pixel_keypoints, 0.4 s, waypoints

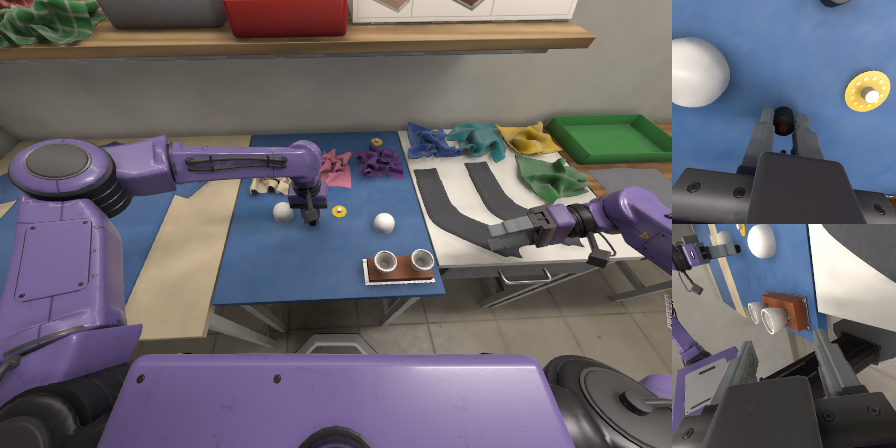R 364 32 513, -87 27 42, 50 47 73, 60. L -69 -19 647, 0 55 84, 100 -1 0, 22. Base. Head 0 57. Camera 566, 0 -54 -84

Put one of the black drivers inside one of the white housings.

R724498500 L471443483481486486469486486 B500500500 E501500
